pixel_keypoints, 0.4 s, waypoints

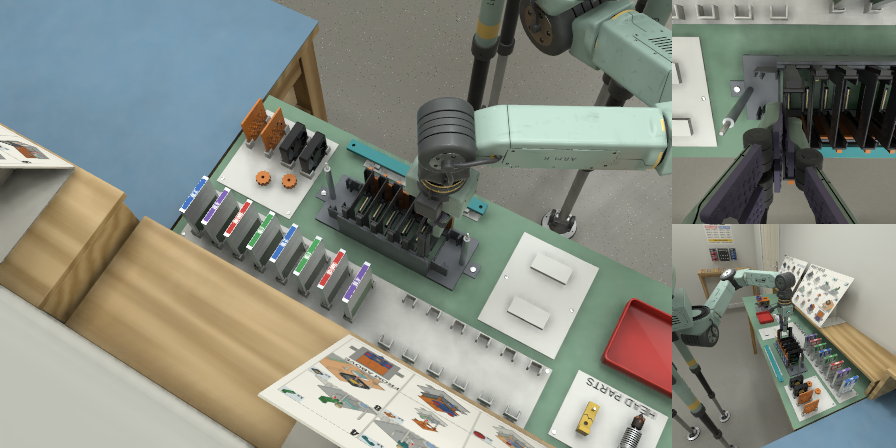R 151 -9 1090, 9 39 92, -85 -44 27, 1. Base. Camera 1146, -9 -39 -92

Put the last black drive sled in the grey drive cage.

R603455536604509533594501532 B500500500
